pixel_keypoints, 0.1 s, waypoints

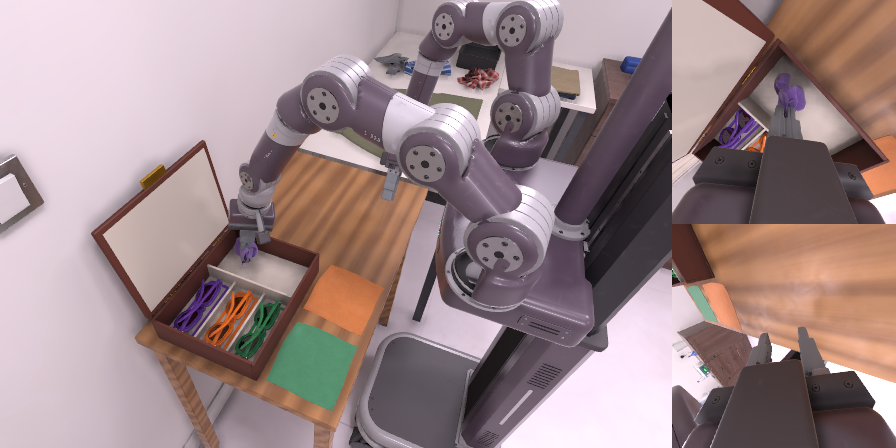R 146 -79 1139, -26 95 15, 26 -8 96, 40. L -212 42 961, -28 63 73, 95 6 32, 3. Base. Camera 813, 5 -71 -70

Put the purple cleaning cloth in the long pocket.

R563394501549457500552456500 L415472501415522501408525502 B500500500
